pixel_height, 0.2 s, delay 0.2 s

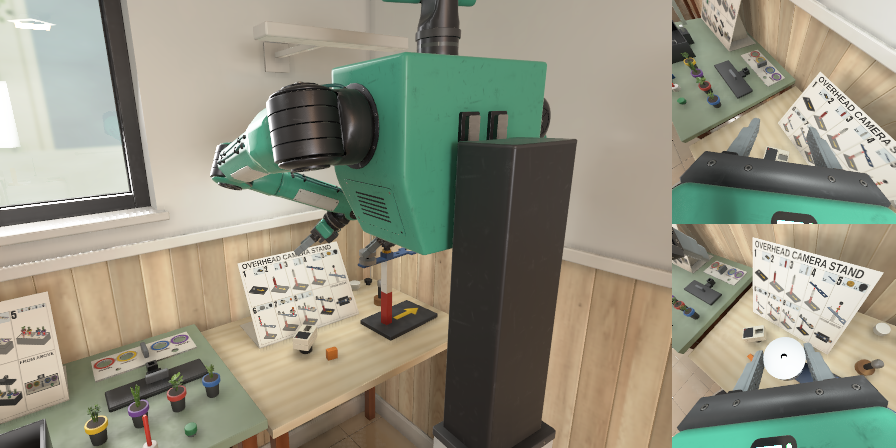R 96 447 1286, -69 70 17, 24 0 97, 57. L -115 394 1184, -75 65 13, 17 0 98, 69. Base. Camera 766, -1 26 96, 100 3 0

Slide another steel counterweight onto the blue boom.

R367251314500500500490 L301246373 B500500500
